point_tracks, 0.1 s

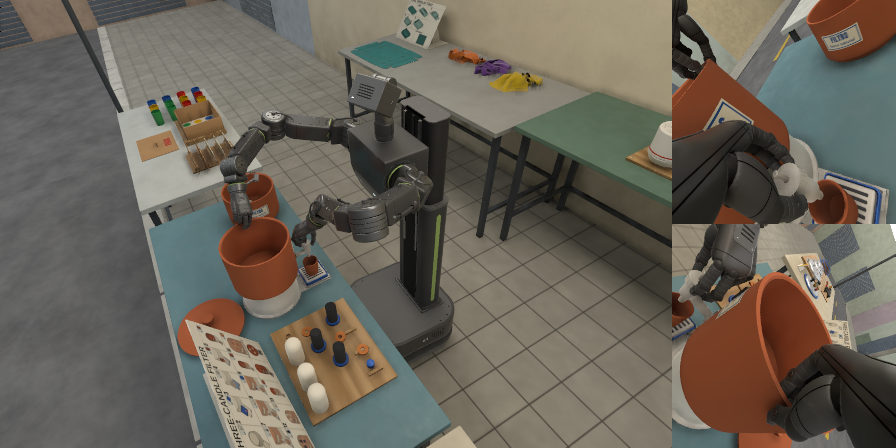R -312 5 1365, -15 82 55, 46 55 -70, 1, tips 13 30 104, 20 43 106, 5 43 105, -9 36 47, -18 35 43. L -105 66 1402, 11 74 66, 98 1 -18, 29, tips 14 -19 104, 20 -61 106, 4 -60 106, -8 -33 50, -18 -33 45. Base. Camera 1858, -11 -74 -66
0: (244.9, 194.3, 1.299)
1: (243.2, 222.8, 1.372)
2: (245.1, 226.1, 1.358)
3: (0.013, 0.030, 0.104)
4: (0.020, 0.043, 0.106)
5: (0.005, 0.043, 0.105)
6: (-0.009, 0.036, 0.047)
7: (-0.018, 0.035, 0.043)
10: (299.5, 216.2, 1.322)
11: (312.0, 241.9, 1.397)
12: (298.6, 241.6, 1.406)
13: (0.014, -0.019, 0.104)
14: (0.020, -0.061, 0.106)
15: (0.004, -0.060, 0.106)
16: (-0.008, -0.033, 0.050)
17: (-0.018, -0.033, 0.045)
base: (0.000, 0.000, 0.000)

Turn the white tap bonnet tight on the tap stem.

0: (245.0, 194.2, 1.299)
1: (243.2, 222.8, 1.372)
2: (245.0, 226.0, 1.358)
3: (0.020, 0.077, 0.065)
4: (0.010, 0.012, 0.084)
5: (0.003, 0.021, 0.089)
6: (-0.009, 0.035, 0.047)
10: (299.1, 216.3, 1.322)
11: (312.0, 238.8, 1.409)
12: (298.1, 244.7, 1.395)
13: (0.014, -0.015, 0.104)
14: (0.020, -0.065, 0.106)
15: (0.004, -0.064, 0.105)
16: (-0.008, -0.033, 0.051)
17: (-0.018, -0.034, 0.045)
